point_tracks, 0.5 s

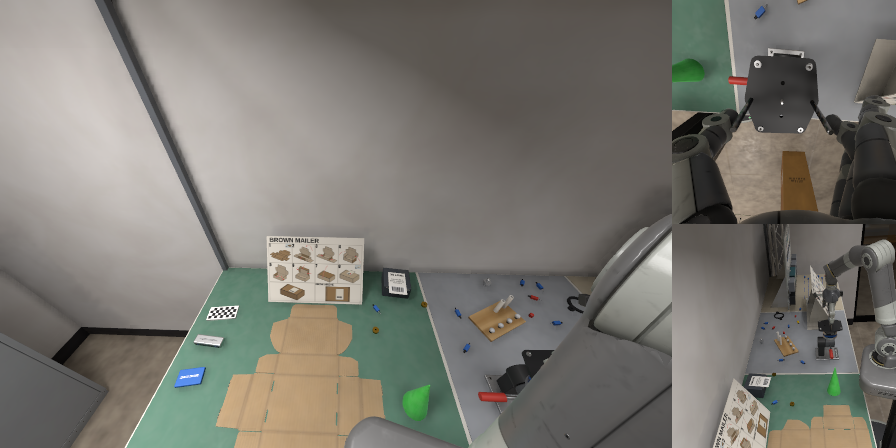R 568 334 518, 2 79 62, 100 -1 -1, 112, tips 0 -71 176, 30 104 173, 0 64 178, -30 104 173. Base. Camera 903, 0 -79 -62
0: (621.1, 344.3, 0.444)
1: (551.9, 367.8, 0.519)
2: (610.0, 367.7, 0.517)
3: (0.000, -0.071, 0.176)
4: (0.030, 0.104, 0.173)
5: (0.000, 0.064, 0.178)
6: (-0.030, 0.104, 0.173)
base: (0.000, 0.000, 0.000)

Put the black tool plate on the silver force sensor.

0: (622.6, 348.1, 0.445)
1: (556.5, 370.3, 0.522)
2: (609.0, 371.8, 0.517)
3: (0.000, -0.055, 0.177)
4: (0.030, 0.108, 0.170)
5: (0.000, 0.038, 0.177)
6: (-0.030, 0.109, 0.169)
